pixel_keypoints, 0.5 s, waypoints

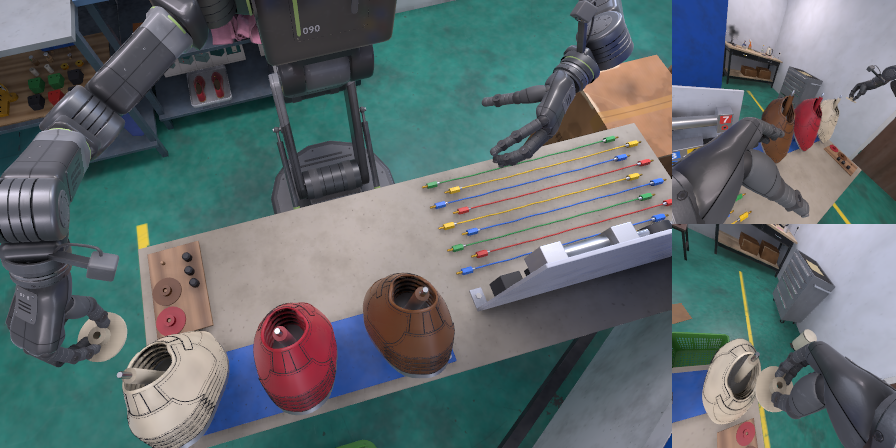R -342 156 577, 9 39 91, -40 86 -33, 17, tips 15 29 125, 24 63 126, 7 60 125, -10 43 56, -22 42 51. L 281 -173 729, -83 24 50, 1 -90 44, 96, tips 16 12 123, 21 -102 125, 3 -106 126, -13 -107 122, -27 -102 104. Base. Camera 993, -2 -38 -92

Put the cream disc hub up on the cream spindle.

R210717414275711430268737436t502512497i499492498m500496499r500500500l501500500 L731316500651318500662395500t500499500i500497499m500500500r500501500l499497498
